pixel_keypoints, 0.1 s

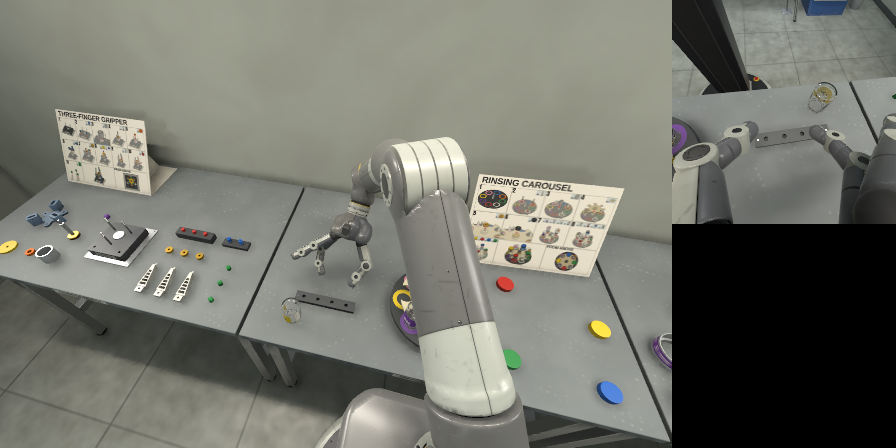R 5 139 821, -30 95 12, -91 -32 26, 69, tips 0 -47 176, 30 125 157, 0 45 178, -30 124 157. Base. Camera 853, 0 -66 -75

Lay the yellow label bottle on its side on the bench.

R486516504496583506462574492t500499500i500500500m500501500r500500500
